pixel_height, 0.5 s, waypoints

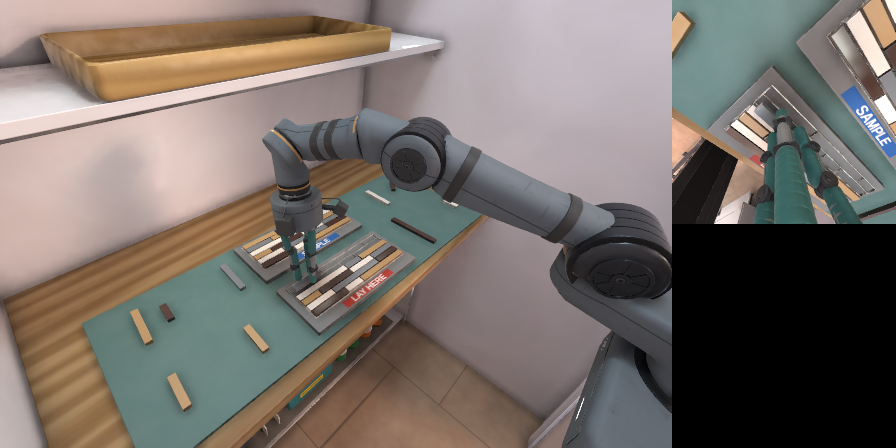R -45 550 533, 11 99 -11, -68 15 72, 24. Camera 612, 2 61 79, 100 -4 0

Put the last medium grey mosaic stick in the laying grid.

R306276050500499500495
